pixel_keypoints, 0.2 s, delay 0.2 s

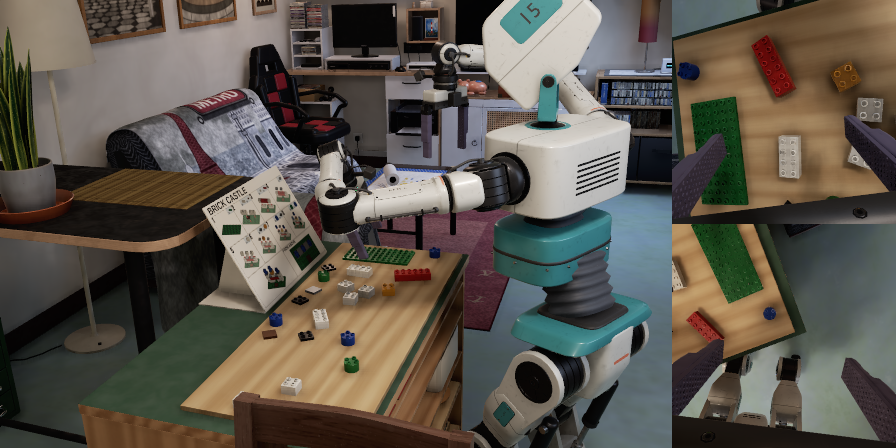R 300 -208 2005, 4 94 33, 77 -24 59, 128. L 88 38 1910, 38 81 44, -30 56 -77, 128. Base. Camera 803, -4 -94 -33

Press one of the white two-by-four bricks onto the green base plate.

R607322500589394500625379500 L520459521519539515539502517 B500500500
